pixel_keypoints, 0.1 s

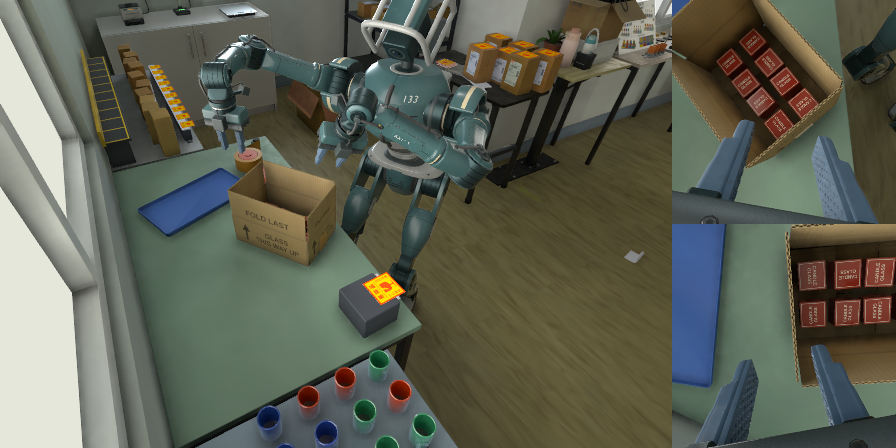R -291 -220 1124, 1 70 72, 95 21 -22, 42. L -18 -163 1018, -35 41 84, 93 8 35, 46. Base. Camera 880, 1 -75 -66

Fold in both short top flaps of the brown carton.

R388325499389381499407387496 L501355512500406506476397514 B500500500
